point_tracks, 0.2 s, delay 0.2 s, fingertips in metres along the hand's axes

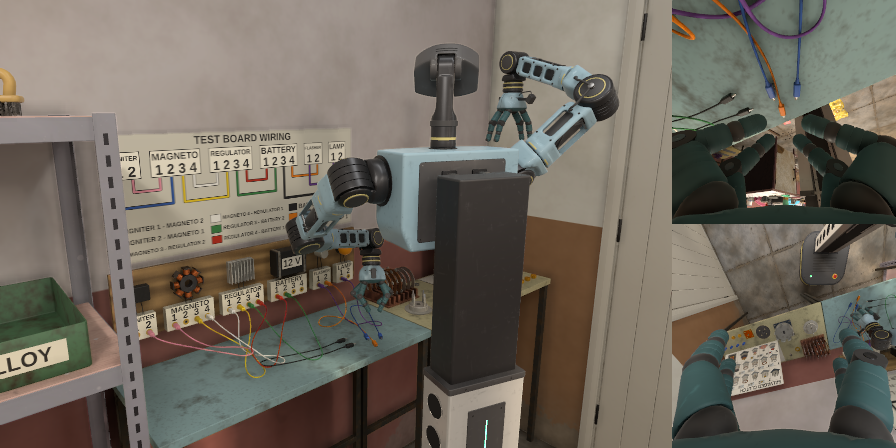R 542 -272 1508, 1 98 22, -93 9 -37, 112, tips 19 -66 131, 19 66 131, -19 66 131, -19 -66 131. L 118 266 1532, 3 99 -15, 100 -2 6, 29, tips 19 23 109, 19 -23 109, -19 -18 131, -19 18 131. Base. Camera 692, -1 -98 -22
0: (511.3, 96.3, 1.482)
1: (525.0, 135.5, 1.533)
2: (491.6, 136.4, 1.484)
3 thumb: (0.019, -0.066, 0.131)
4 index: (0.019, 0.066, 0.131)
5 middle: (-0.019, 0.066, 0.131)
6 ring: (-0.019, -0.066, 0.131)
10: (370.6, 268.9, 1.550)
11: (379.9, 306.6, 1.534)
12: (364.5, 307.1, 1.530)
13 thumb: (0.019, 0.023, 0.109)
14 index: (0.019, -0.023, 0.109)
15 middle: (-0.019, -0.018, 0.131)
16 ring: (-0.019, 0.018, 0.131)
base: (0.000, 0.000, 0.000)

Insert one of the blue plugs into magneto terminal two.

10: (375.1, 278.1, 1.573)
11: (385.0, 315.1, 1.560)
12: (369.8, 316.0, 1.554)
14 index: (0.019, -0.024, 0.109)
